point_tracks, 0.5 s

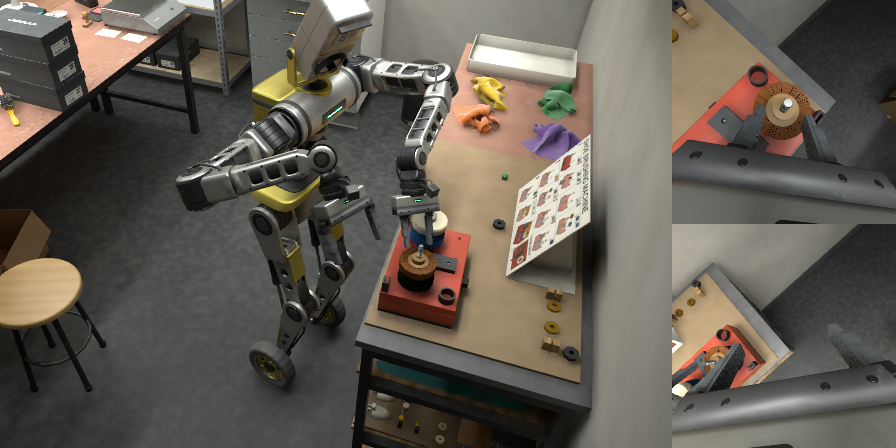R 47 49 1255, 35 90 24, -75 43 -51, 110. L 208 44 1475, 10 99 14, -97 13 -18, 49. Base. Camera 1232, 3 -74 -67
0: (337.4, 194.6, 1.226)
1: (378.4, 232.4, 1.288)
2: (334.3, 259.4, 1.222)
10: (413.2, 193.4, 1.458)
11: (404.3, 242.2, 1.469)
12: (429.9, 238.6, 1.481)
base: (0.000, 0.000, 0.000)

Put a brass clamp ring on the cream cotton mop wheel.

0: (337.4, 194.5, 1.226)
1: (378.4, 232.4, 1.288)
2: (334.3, 259.3, 1.222)
10: (403.7, 169.6, 1.504)
11: (395.0, 217.0, 1.515)
12: (420.0, 213.8, 1.528)
